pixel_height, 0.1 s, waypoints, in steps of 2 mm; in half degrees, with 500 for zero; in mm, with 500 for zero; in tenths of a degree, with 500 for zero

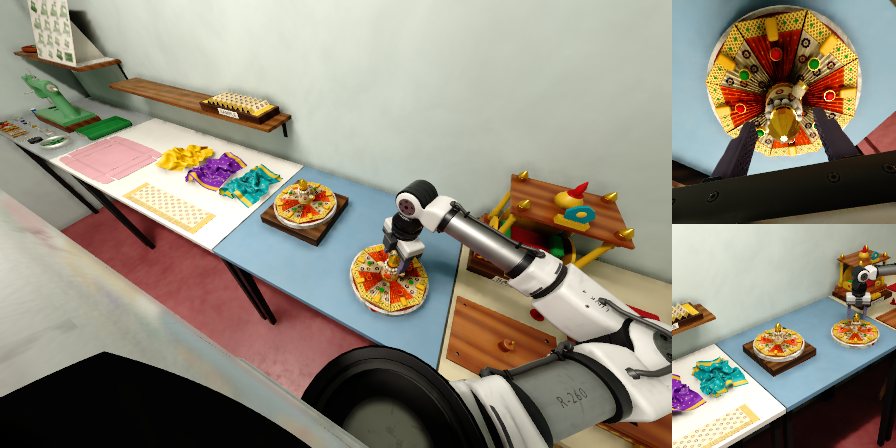R 164 532 346, -1 100 0, 34 0 -94, 62. Base. Camera 1443, 0 74 67, 100 0 0

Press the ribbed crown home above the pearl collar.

R394257459499500500500 B500500500
